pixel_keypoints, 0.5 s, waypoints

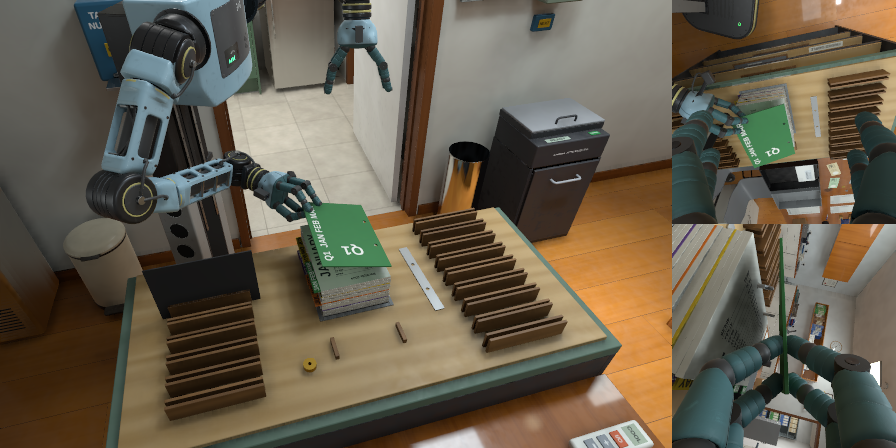R -56 -36 982, 84 44 -33, 21 -81 -55, 0, tips 19 -5 130, 19 6 131, -19 6 130, -19 -6 130. L 47 -307 969, 3 89 46, 100 -5 4, 112, tips 19 66 131, 19 -66 131, -19 -66 131, -19 66 131. Base. Camera 768, -2 -76 -65

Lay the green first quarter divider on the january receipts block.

R433449508473487508475476509t500528480i500459462m500460463r500540464 L520204500 B500500500
